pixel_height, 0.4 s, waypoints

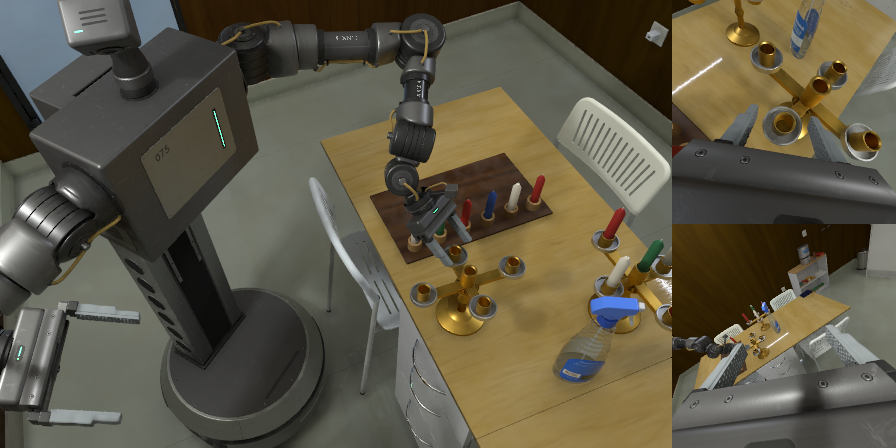R -297 616 283, 95 30 3, -2 16 -99, 110. L 206 1020 726, 57 69 -45, -62 1 -78, 70. Camera 1195, -5 78 62, 100 6 0

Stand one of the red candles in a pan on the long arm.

R119365579500500500500 L462216223502488504470
